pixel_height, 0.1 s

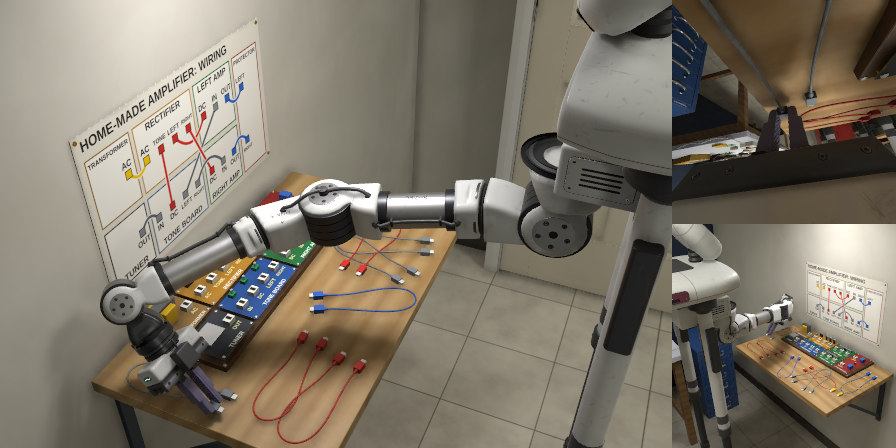R -235 932 774, 56 78 -27, 44 0 90, 13. Base. Camera 959, -2 59 81, 100 3 0

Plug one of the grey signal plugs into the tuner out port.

R209380065509515515487 B500500500
